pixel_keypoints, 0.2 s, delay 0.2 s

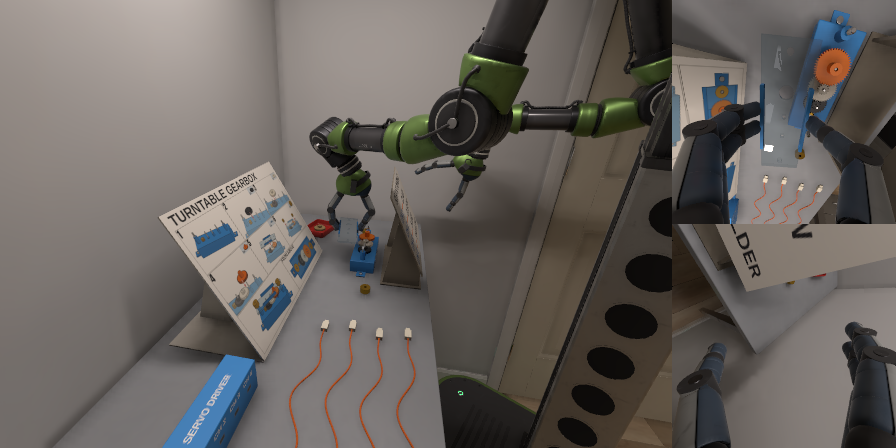R 308 -110 955, -64 52 56, -63 -78 1, 126, tips 0 -75 146, 12 74 147, -12 74 147. L 35 2 832, -9 92 38, 99 10 -3, 47, tips 0 32 145, 12 -32 147, -12 -32 147. Base. Camera 443, 1 -92 -39

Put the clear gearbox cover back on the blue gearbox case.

Rt500500500 L532438531538501526520498535t500487497i500511498m500511498 B500500500
